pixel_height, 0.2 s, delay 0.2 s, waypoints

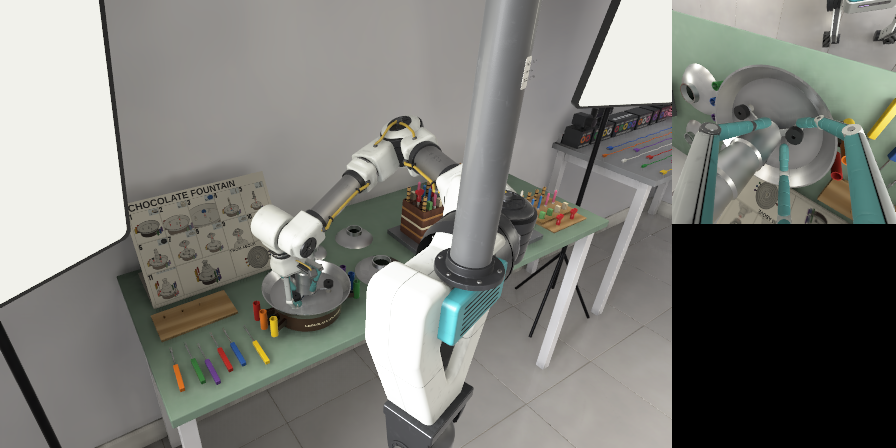R -85 806 968, 15 92 35, -92 26 -29, 43, tips 0 -29 199, 24 15 199, -24 14 199. Base. Camera 907, 0 52 85, 100 -1 0

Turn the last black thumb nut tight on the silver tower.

R297290101507539514501t500500500i500500500m500500500 B500499500
